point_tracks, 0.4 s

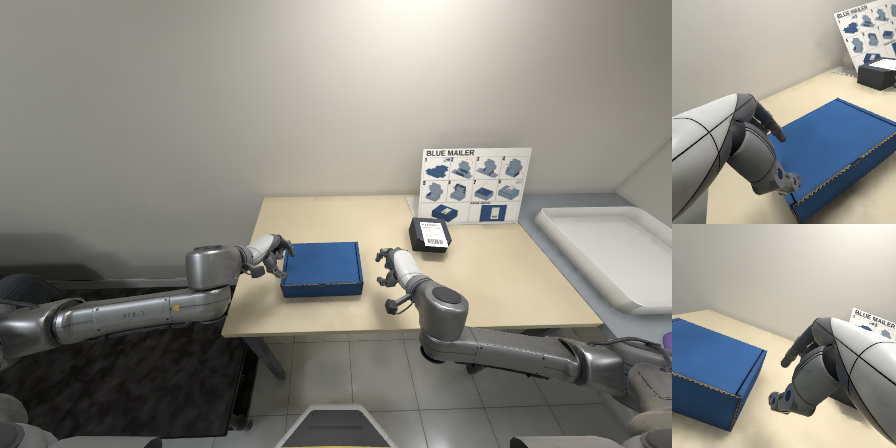R 124 128 640, -32 33 89, 2 -94 35, 25, tips 14 21 134, 16 78 135, 7 47 80, -11 44 71. L -136 111 642, 39 58 72, -16 81 -56, 33, tips 13 -15 134, 16 -81 135, 7 -47 80, -10 -44 71. Base. Head 0 45. Camera 666, 0 -71 -71
0: (403.3, 260.3, 0.533)
1: (378.8, 275.8, 0.632)
2: (378.1, 259.9, 0.648)
3: (0.014, 0.021, 0.134)
4: (0.016, 0.078, 0.135)
5: (0.007, 0.047, 0.080)
6: (-0.011, 0.044, 0.071)
10: (261.2, 239.8, 0.556)
11: (284.8, 270.3, 0.627)
12: (290.0, 253.6, 0.657)
13: (0.013, -0.015, 0.134)
14: (0.016, -0.081, 0.135)
15: (0.007, -0.047, 0.080)
16: (-0.010, -0.044, 0.071)
base: (0.000, 0.000, 0.000)
head: (0.000, 0.785)

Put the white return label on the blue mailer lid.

0: (429.0, 270.3, 0.535)
1: (404.6, 272.6, 0.650)
2: (405.0, 258.5, 0.654)
3: (0.014, 0.024, 0.134)
4: (0.016, 0.075, 0.136)
5: (0.006, 0.047, 0.080)
6: (-0.011, 0.043, 0.071)
10: (277.1, 217.2, 0.582)
11: (293.2, 253.5, 0.641)
12: (301.1, 242.1, 0.667)
13: (0.014, -0.020, 0.134)
14: (0.016, -0.073, 0.135)
15: (0.007, -0.047, 0.081)
